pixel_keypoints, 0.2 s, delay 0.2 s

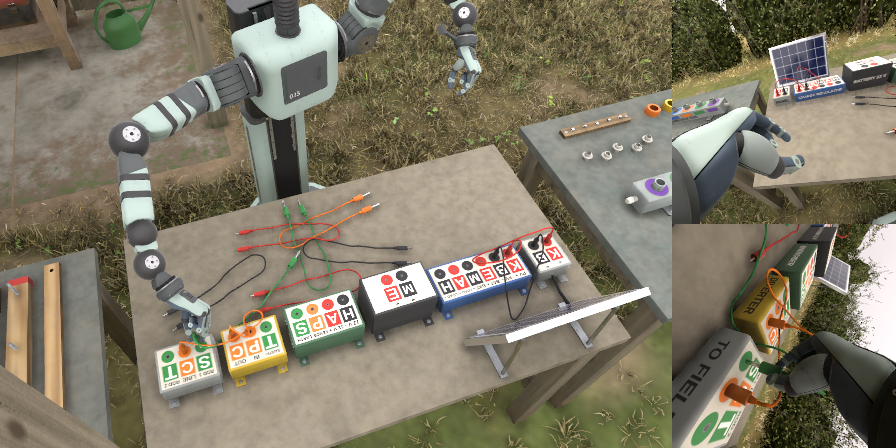R -323 263 1207, -1 99 17, 100 1 -1, 4, tips 13 28 105, 13 51 106, 6 38 52, -8 36 47. L 347 -391 1496, -41 78 48, -65 -62 44, 14, tips 13 -20 104, 13 -58 105, 6 -37 62, -9 -34 55. Base. Camera 1238, 0 -58 -81

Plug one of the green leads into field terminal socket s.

R358592504357666503364667503t501514495i502487496m500500500r500500500 L641239500615293499622300501t500500500i500500500m499500500r500500500 B500500500
